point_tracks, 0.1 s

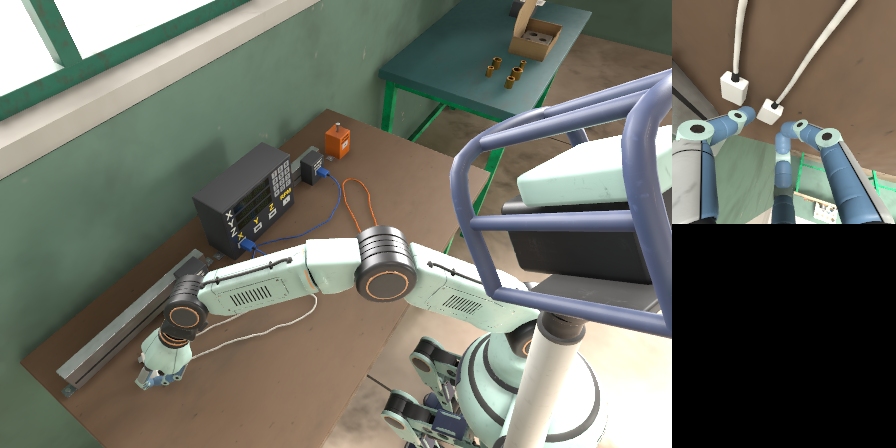R -379 324 845, -48 74 48, 46 67 -58, 23, tips 0 -45 147, 6 2 144, -7 2 145. Base. Camera 885, 1 -65 -76
0: (168.8, 344.5, 0.787)
1: (150.6, 369.6, 0.857)
2: (154.8, 388.0, 0.832)
3: (0.000, -0.045, 0.147)
4: (0.006, 0.002, 0.144)
5: (-0.007, 0.002, 0.145)
base: (0.000, 0.000, 0.000)

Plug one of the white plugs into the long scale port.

0: (170.2, 346.7, 0.795)
1: (152.3, 374.6, 0.860)
2: (155.1, 386.5, 0.844)
4: (0.002, 0.001, 0.143)
5: (-0.003, 0.002, 0.143)
